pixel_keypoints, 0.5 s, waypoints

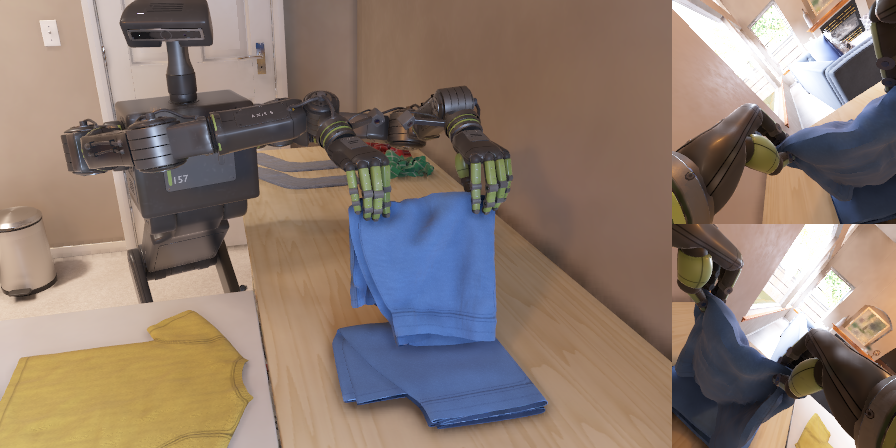R 75 -22 965, 23 97 3, 42 -7 -90, 2, tips 16 32 124, 22 50 126, 2 49 126, -13 48 122, -28 49 109. L 242 -31 982, 9 100 0, -18 2 98, 3, tips 15 -31 124, 21 -48 125, 4 -50 127, -13 -48 122, -28 -49 109. Base. Camera 1423, -2 -91 -41

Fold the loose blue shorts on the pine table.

R530343459545454452551451455t505538482i497478489m503489494r500499499l500501500 L643337458649446452653444456t505462483i497521489m501513492r500501500l501500500 B500500500
